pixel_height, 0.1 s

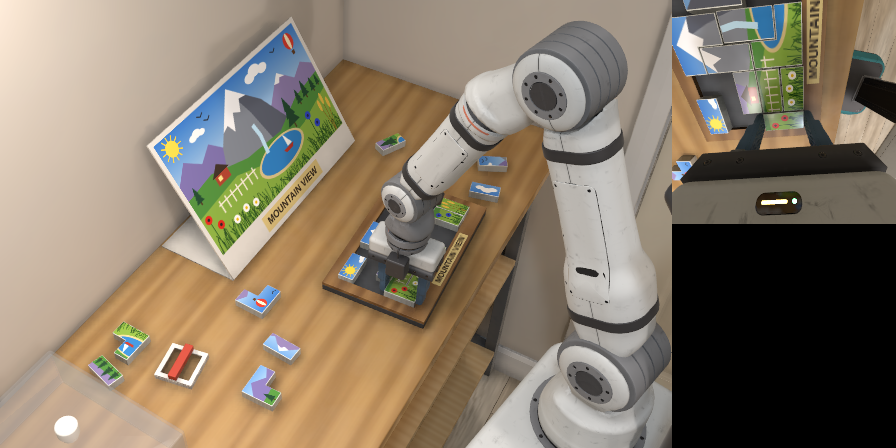R 109 1100 891, 0 100 0, 89 0 -45, 55. Base. Camera 1136, 0 73 69, 100 0 0

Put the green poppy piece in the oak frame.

R402289034500500500495 B500500500
